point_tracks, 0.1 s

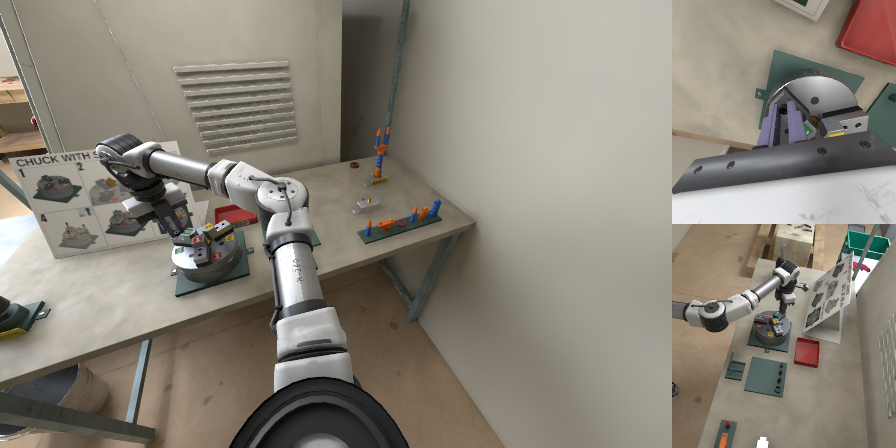R -439 19 614, -1 74 67, 63 -52 58, 12. Base. Camera 547, 0 -74 -67
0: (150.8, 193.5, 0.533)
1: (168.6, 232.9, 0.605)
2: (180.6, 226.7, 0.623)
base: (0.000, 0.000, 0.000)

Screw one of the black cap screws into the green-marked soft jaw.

0: (150.9, 193.9, 0.534)
1: (170.8, 231.6, 0.610)
2: (178.9, 228.5, 0.619)
